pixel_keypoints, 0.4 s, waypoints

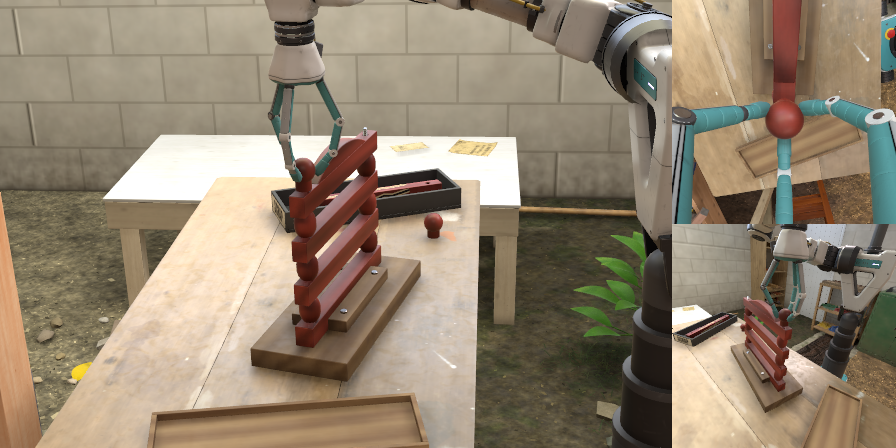R -52 -84 1652, 4 92 38, 65 27 -71, 31, tips 0 -21 198, 20 12 199, -18 11 199. Base. Camera 1612, -4 -92 -39

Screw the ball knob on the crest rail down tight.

R463306500472409504461427496t500535485i454473475m544474475 B500500500
